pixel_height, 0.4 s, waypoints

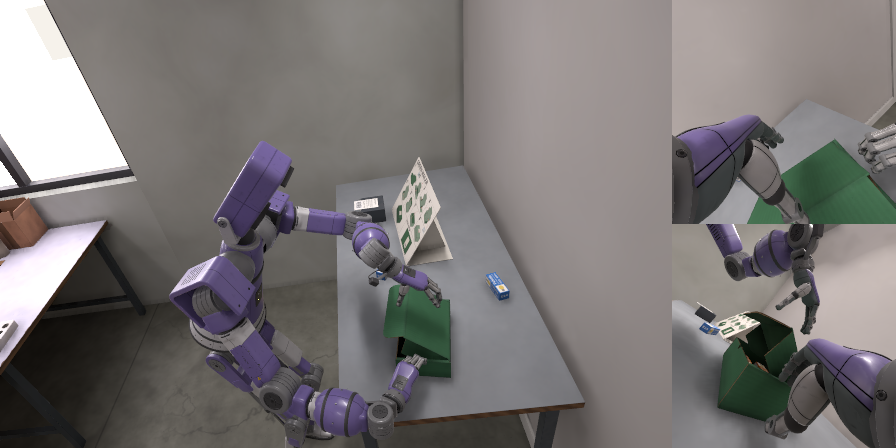R 30 1152 804, 38 73 57, 40 -68 61, 52, tips 15 7 124, 21 73 125, 4 74 124, -12 87 122. L 78 1006 941, 5 100 -1, -98 5 20, 96, tips 15 12 123, 21 -105 124, 4 -106 126, -12 -106 122. Base. Camera 1226, -10 58 81, 98 17 0

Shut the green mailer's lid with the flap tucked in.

R412371064500500500513t500500500i500513500m500513501r500500500 L417302220t501500500i500499500m500500500r500500500 B500500500
